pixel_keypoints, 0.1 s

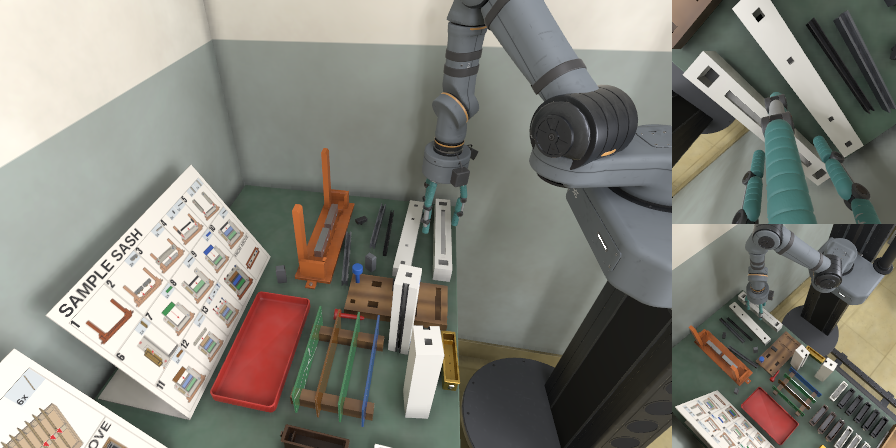R 253 -13 989, 3 77 64, -98 -11 17, 79. Base. Camera 1468, -3 -77 -64

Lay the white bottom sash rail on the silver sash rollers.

R611431502624493501584487502 B500500500
